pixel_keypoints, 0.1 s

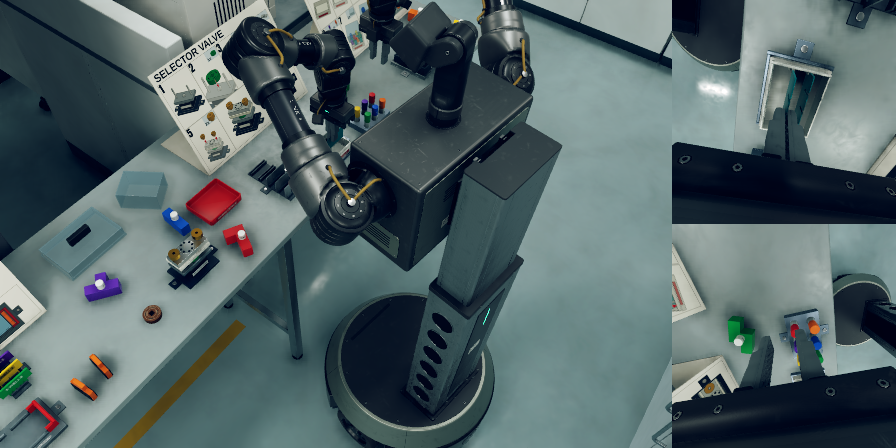R 119 -462 1689, 0 60 80, 80 49 -36, 27. L -9 -235 1627, 0 59 81, -79 -49 36, 1. Base. Camera 1251, 0 -59 -80

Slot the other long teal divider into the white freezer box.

R545193500 L495317501494366500498370502 B500500500
